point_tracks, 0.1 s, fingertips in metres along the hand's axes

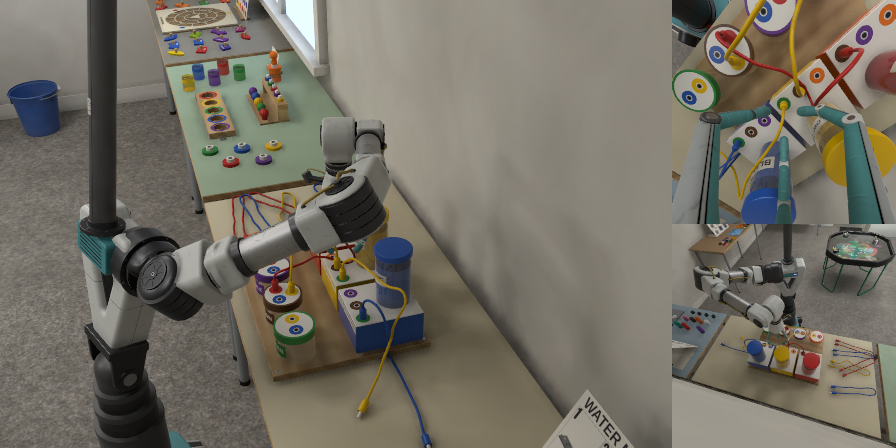R 14 51 1826, 4 84 54, 82 -33 46, 50, tips 0 -30 200, 25 15 199, -30 17 199. Base. Camera 1224, -3 -84 -54
0: (339.2, 201.3, 1.761)
1: (328.8, 249.4, 1.810)
2: (352.8, 239.3, 1.842)
3 thumb: (0.000, -0.030, 0.200)
4 index: (0.025, 0.015, 0.199)
5 middle: (-0.030, 0.017, 0.199)
base: (0.000, 0.000, 0.000)

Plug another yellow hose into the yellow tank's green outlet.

0: (338.5, 174.9, 1.723)
1: (327.5, 224.8, 1.771)
2: (352.2, 215.4, 1.803)
3 thumb: (0.000, -0.026, 0.200)
4 index: (0.021, 0.013, 0.199)
5 middle: (-0.029, 0.017, 0.199)
